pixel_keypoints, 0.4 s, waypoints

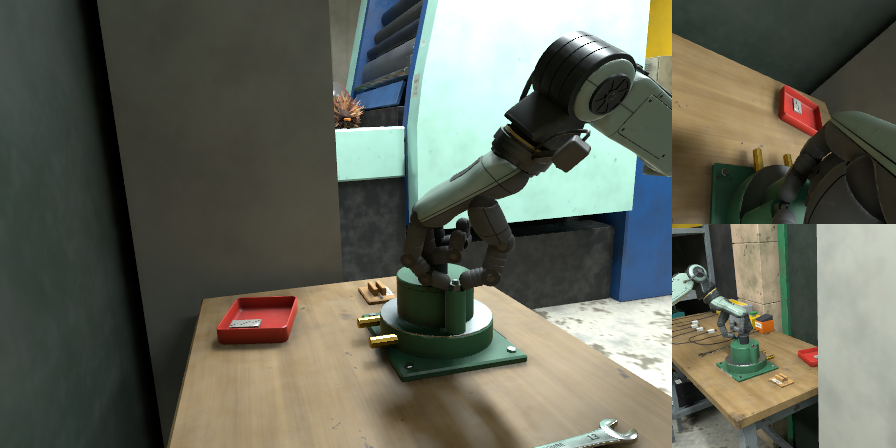R 141 77 545, 9 95 30, -92 -3 39, 1, tips 21 40 128, 25 68 131, 8 53 82, -13 50 72. Camera 1110, -5 -98 -21

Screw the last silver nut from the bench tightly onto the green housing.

R619450497628594509604597490t501496500i499509499m500500504r500499504
